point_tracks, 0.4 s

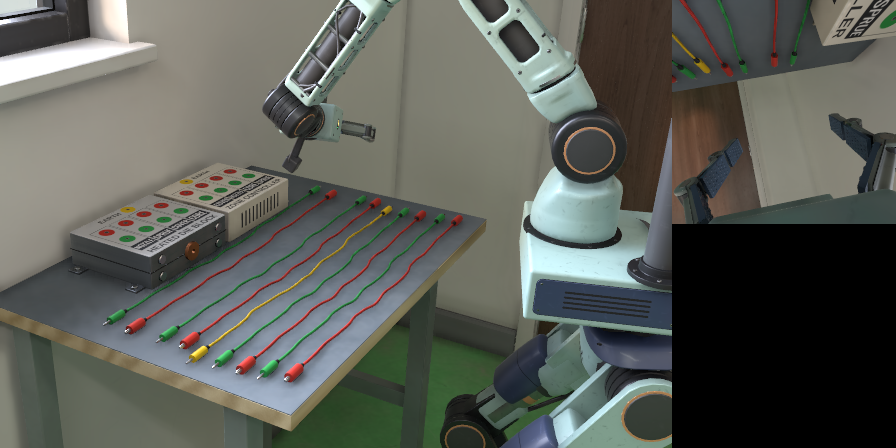R -5 -177 1607, 24 1 97, -96 -14 24, 137. Base. Camera 640, 3 -91 -40
0: (315.7, 122.4, 1.491)
1: (372.1, 135.0, 1.588)
2: (293.6, 125.8, 1.626)
base: (0.000, 0.000, 0.000)

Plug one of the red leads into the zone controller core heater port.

0: (313.3, 141.9, 1.508)
1: (353.8, 151.5, 1.613)
2: (306.7, 146.0, 1.636)
